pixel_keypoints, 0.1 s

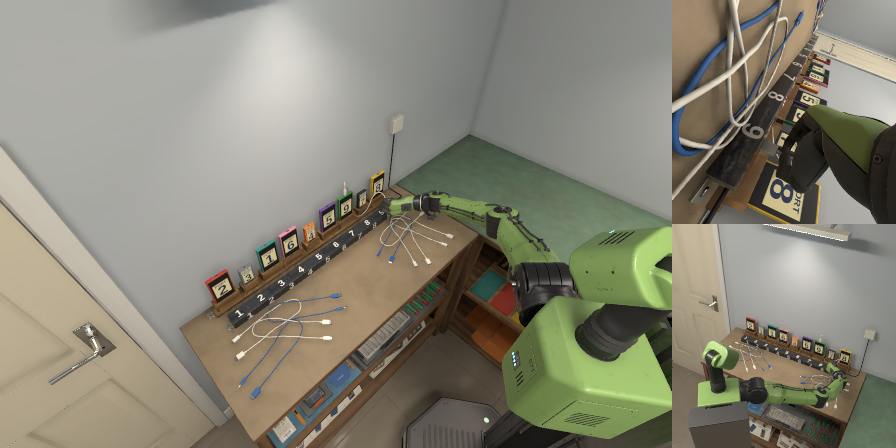R 196 -90 1438, -56 -35 76, -81 45 -39, 0, tips 17 39 107, 19 51 108, 6 45 62, -10 44 56. Base. Camera 1041, -3 -70 -72

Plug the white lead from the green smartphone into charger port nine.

R567481501548466502544469502t504521486i505481485m500500500r500500500 B500500500
